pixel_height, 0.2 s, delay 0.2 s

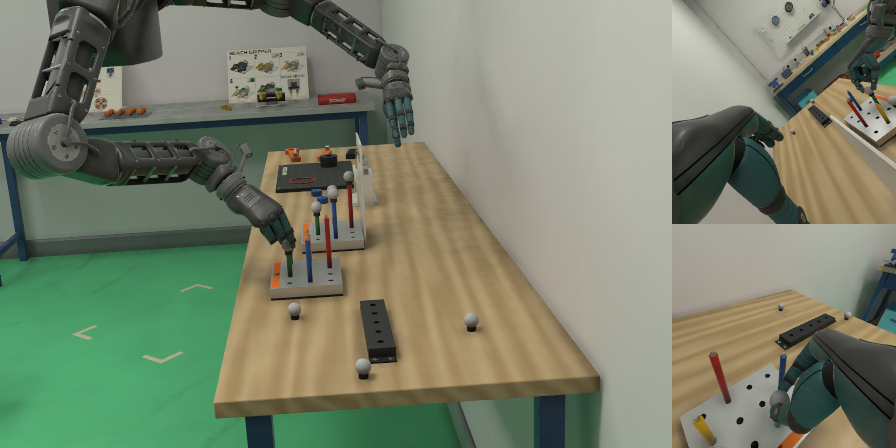R -126 485 1655, 39 88 27, 56 0 -83, 8, tips 15 30 123, 16 60 125, 7 45 63, -10 43 56. L 119 342 1937, 8 93 -35, 3 34 94, 96, tips 15 12 123, 21 -106 124, 4 -106 125, -13 -107 122. Camera 585, -2 27 96, 100 6 0

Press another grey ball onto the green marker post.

R284246088500500500492t505534484i507467483m500500500r500500500 L397137243
